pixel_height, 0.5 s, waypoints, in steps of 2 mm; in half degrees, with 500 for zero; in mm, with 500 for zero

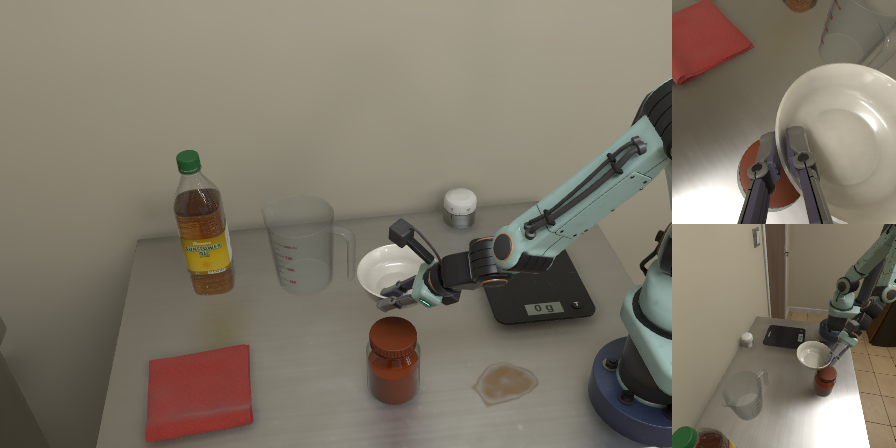R 36 707 713, -57 70 44, 32 -30 90, 6. Camera 1765, -3 62 78, 100 5 0

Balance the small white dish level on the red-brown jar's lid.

R385339518500492501494
